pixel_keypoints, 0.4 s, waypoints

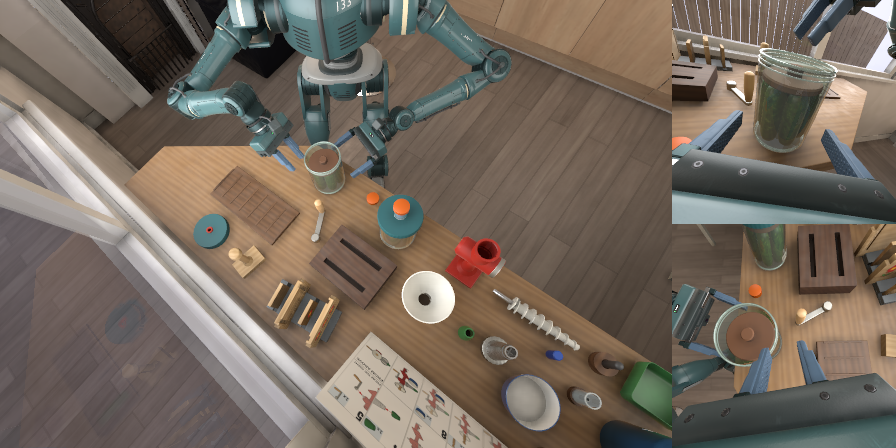R -113 -175 845, 53 56 63, -49 82 -31, 36. L 27 -199 950, -81 57 15, -49 -79 37, 110. Base. Camera 885, -14 -34 -93

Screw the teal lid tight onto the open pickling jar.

R398390505432417527427445513 L539368500 B500500500
